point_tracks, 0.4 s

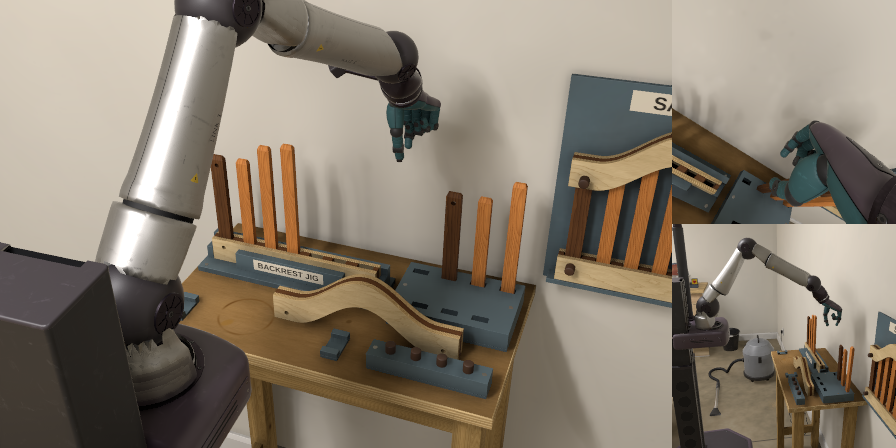R 119 -133 1399, 2 84 54, 39 -50 77, 20, tips 15 22 124, 15 71 126, 6 43 74, -10 40 66, -21 39 59. Base. Camera 1761, -2 -84 -54
0: (405.1, 81.7, 1.335)
1: (399.6, 151.3, 1.384)
2: (406.9, 141.5, 1.415)
3: (0.015, 0.022, 0.124)
4: (0.015, 0.071, 0.126)
5: (0.006, 0.043, 0.074)
6: (-0.010, 0.040, 0.066)
7: (-0.021, 0.039, 0.059)
base: (0.000, 0.000, 0.000)

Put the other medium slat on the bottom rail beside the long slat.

0: (481.2, 90.6, 1.308)
1: (472.9, 161.2, 1.358)
2: (478.6, 150.8, 1.388)
5: (0.007, 0.043, 0.074)
